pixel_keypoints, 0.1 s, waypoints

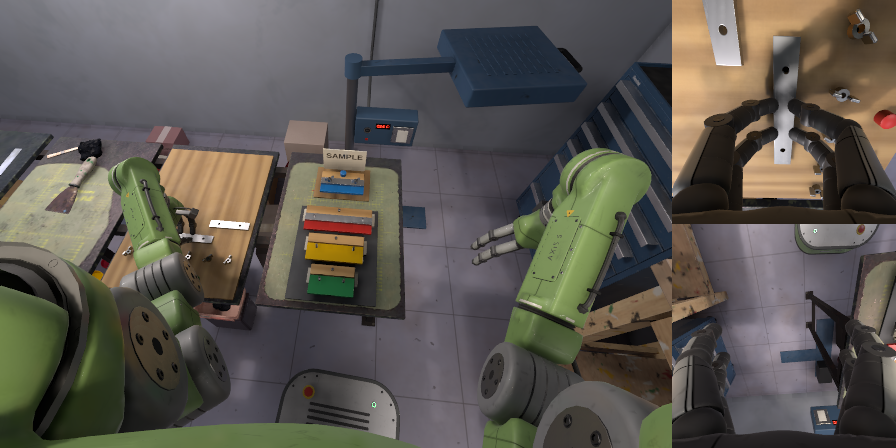R 374 72 634, 0 53 85, -99 -14 9, 126, tips 18 -74 147, 18 74 147, -18 74 147, -18 -74 147. L -439 33 867, 0 53 85, -9 85 -53, 9, tips 18 11 145, 18 -14 145, -18 -14 145, -18 14 145. Base. Camera 781, 0 -53 -85

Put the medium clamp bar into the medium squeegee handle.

R708506500 L325472465345513472347504467t500478487i500534479m500533480r500465478 B500500500
